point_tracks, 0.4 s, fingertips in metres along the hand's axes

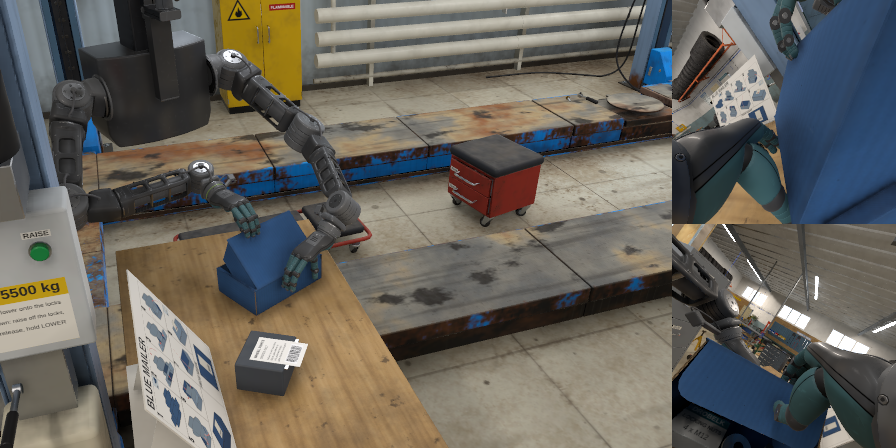R -226 23 1736, 42 91 6, 51 -18 -84, 27, tips 15 33 121, 21 73 125, 4 76 124, -12 78 121. L -94 147 1745, -17 92 35, 67 -15 73, 95, tips 15 8 124, 20 -101 125, 4 -102 125, -13 -102 122. Base. Camera 1879, 1 -86 -51
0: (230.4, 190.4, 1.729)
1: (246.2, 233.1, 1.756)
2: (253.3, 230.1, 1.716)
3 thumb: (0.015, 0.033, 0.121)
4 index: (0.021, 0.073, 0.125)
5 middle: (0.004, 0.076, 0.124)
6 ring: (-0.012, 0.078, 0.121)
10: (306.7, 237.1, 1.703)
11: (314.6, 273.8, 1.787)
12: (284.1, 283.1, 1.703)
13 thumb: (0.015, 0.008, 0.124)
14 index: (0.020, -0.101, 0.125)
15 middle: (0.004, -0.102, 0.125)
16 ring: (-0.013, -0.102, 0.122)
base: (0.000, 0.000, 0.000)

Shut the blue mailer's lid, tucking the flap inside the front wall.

0: (228.6, 194.5, 1.742)
1: (248.0, 235.8, 1.754)
2: (252.8, 231.9, 1.722)
3 thumb: (0.015, 0.033, 0.123)
4 index: (0.021, 0.067, 0.125)
5 middle: (0.004, 0.069, 0.125)
6 ring: (-0.012, 0.069, 0.121)
10: (306.2, 237.0, 1.704)
11: (314.3, 273.7, 1.787)
12: (283.6, 283.0, 1.703)
14 index: (0.022, -0.102, 0.125)
